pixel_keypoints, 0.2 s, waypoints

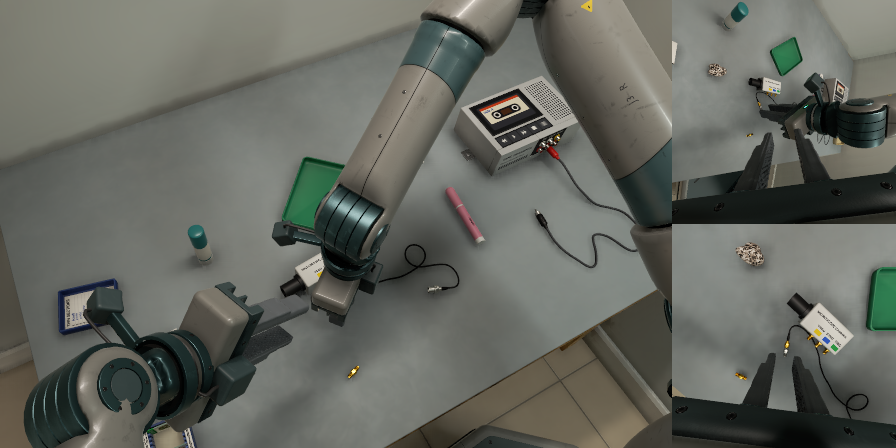R 9 130 824, -4 51 86, 39 -78 49, 28. L -56 112 611, 46 -7 89, 44 -85 -29, 34. Camera 1596, 3 -52 -86

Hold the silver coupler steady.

R507582529498646527509615521 L383687500460615500441671500
